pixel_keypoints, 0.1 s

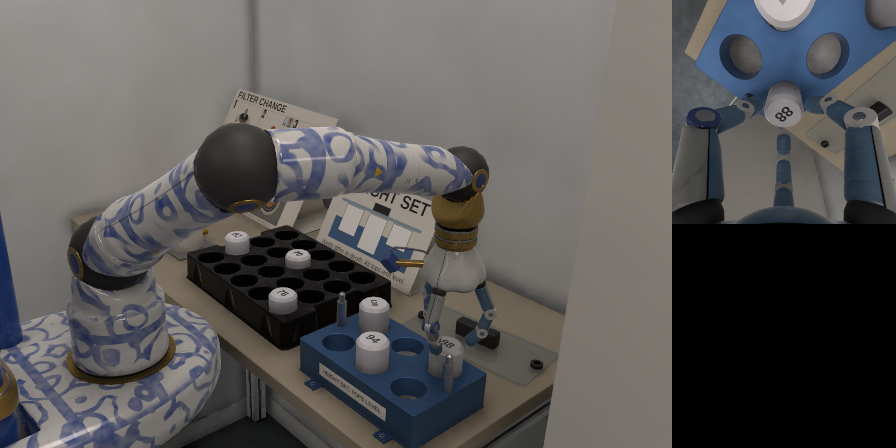R 165 165 1038, -1 92 38, 58 -31 76, 52, tips 0 -34 146, 30 17 146, -29 16 146. Base. Camera 673, 2 -92 -39

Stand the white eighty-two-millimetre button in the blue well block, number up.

R607520490585652481617612500t500486500i512507500m487508500 B500500500
